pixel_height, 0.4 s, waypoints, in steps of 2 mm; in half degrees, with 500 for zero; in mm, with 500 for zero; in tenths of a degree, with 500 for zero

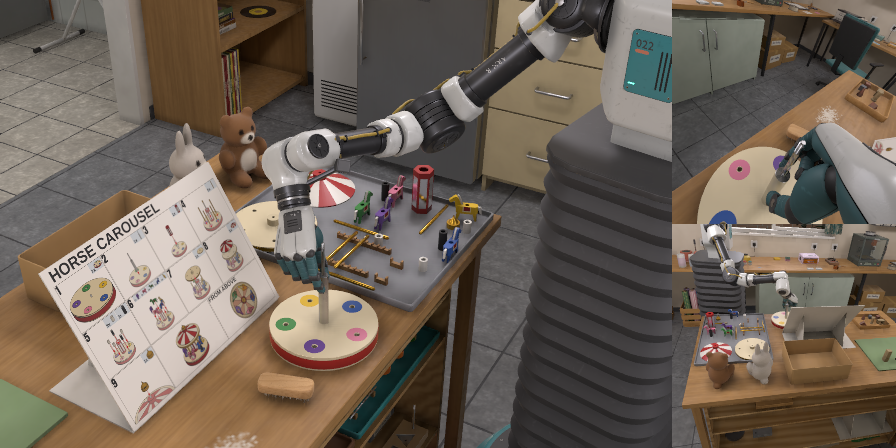R -27 933 1282, 33 94 -5, -15 0 -99, 14, tips 16 26 125, 15 68 125, 7 43 74, -10 40 66, -21 39 59. Base. Camera 1860, 0 54 84, 100 0 0

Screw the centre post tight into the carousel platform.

R321280463500438499500t500500500i500500500m499500500r500500500l500500500 B500500500
